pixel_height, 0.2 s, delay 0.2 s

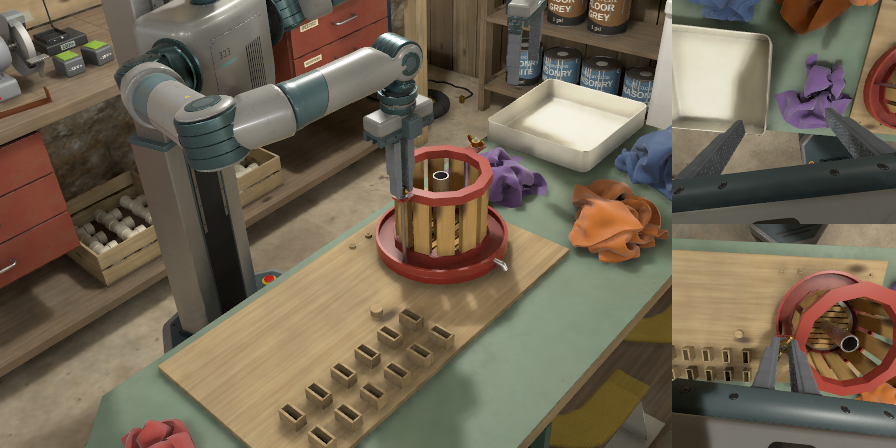R 60 751 1160, 0 100 0, 78 0 63, 16. L 369 710 1563, 0 100 0, -51 0 -86, 128. Base. Camera 967, -5 58 81, 100 9 0

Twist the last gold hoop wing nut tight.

R400186216500500500540 L523066257500500500500 B500500500
